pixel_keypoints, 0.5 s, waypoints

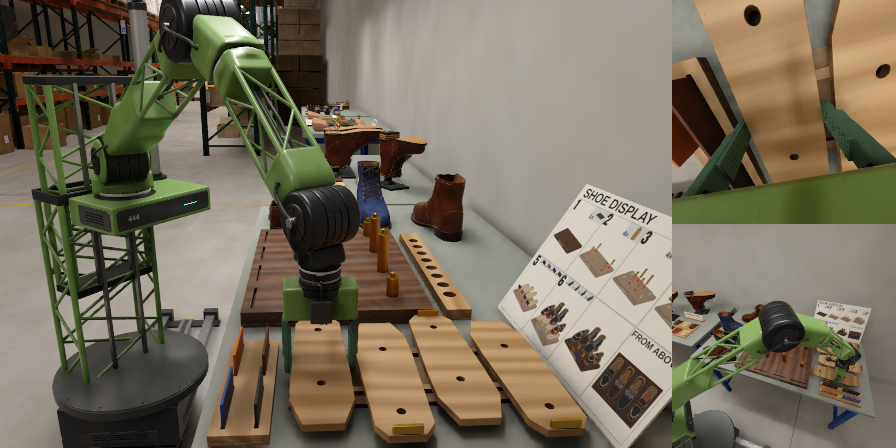R -26 222 796, -1 96 29, 100 -1 7, 89. Base. Camera 467, 1 -96 -29

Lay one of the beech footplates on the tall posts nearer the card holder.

R485499503456604512516608494 B500500500
